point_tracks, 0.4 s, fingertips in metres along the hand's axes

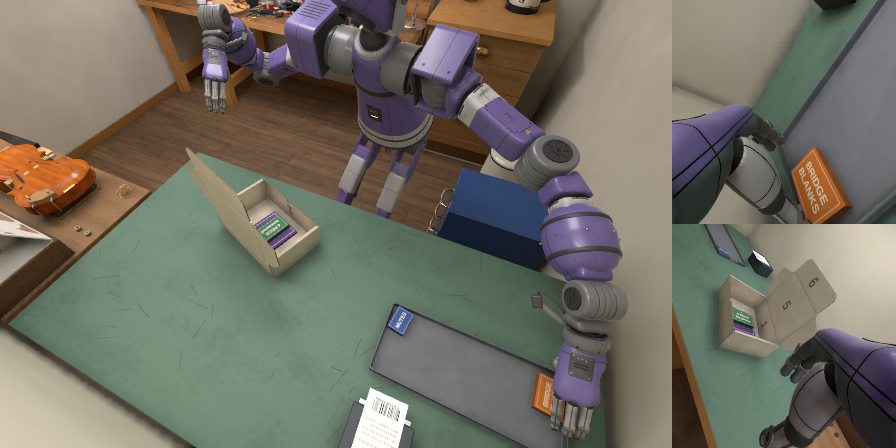R -343 -364 928, -18 72 67, 18 70 -70, 64, tips 15 7 124, 21 87 125, 4 86 126, -12 87 122. L 446 346 611, 29 74 60, 50 -65 57, 92, tips 15 6 125, 21 -100 126, 4 -100 125, -13 -101 122. Base. Camera 747, 0 -60 -80
0: (218.1, 59.1, 0.848)
1: (221.9, 96.3, 0.957)
2: (219.7, 108.1, 0.899)
3 thumb: (0.015, 0.007, 0.124)
4 index: (0.021, 0.087, 0.125)
5 middle: (0.004, 0.086, 0.126)
6 ring: (-0.012, 0.087, 0.122)
10: (570.3, 369.9, 0.539)
11: (562.8, 371.5, 0.642)
12: (557.8, 426.8, 0.579)
13 thumb: (0.015, 0.006, 0.125)
14 index: (0.021, -0.100, 0.126)
15 middle: (0.004, -0.100, 0.125)
16 ring: (-0.013, -0.101, 0.122)
base: (0.000, 0.000, 0.000)

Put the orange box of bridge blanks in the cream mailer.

0: (218.1, 59.1, 0.848)
1: (222.0, 96.2, 0.957)
2: (219.7, 108.1, 0.899)
3 thumb: (0.015, 0.008, 0.124)
4 index: (0.021, 0.086, 0.125)
10: (561.3, 375.3, 0.553)
11: (554.7, 372.8, 0.659)
12: (550.8, 428.3, 0.597)
13 thumb: (0.016, 0.006, 0.125)
